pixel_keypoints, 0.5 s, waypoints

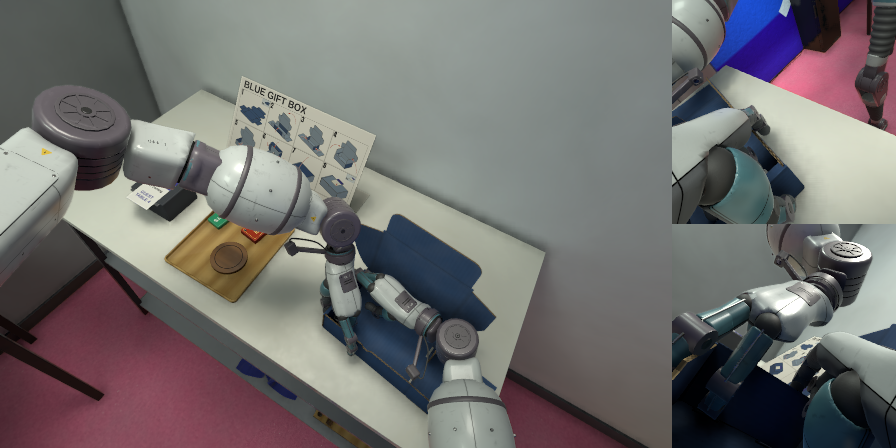R 62 166 928, -50 4 86, -48 -85 -23, 40, tips 23 18 144, 22 102 146, 8 54 93. L -16 207 902, -26 50 82, -50 -80 33, 45, tips 22 -52 151, 30 -161 130, 4 -76 156. Camera 883, 7 -60 -80

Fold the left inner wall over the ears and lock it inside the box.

R555615517529617513522596519t500500500i502482497m500500499 L507602502486610502500649500t499504502i499501501m499508498
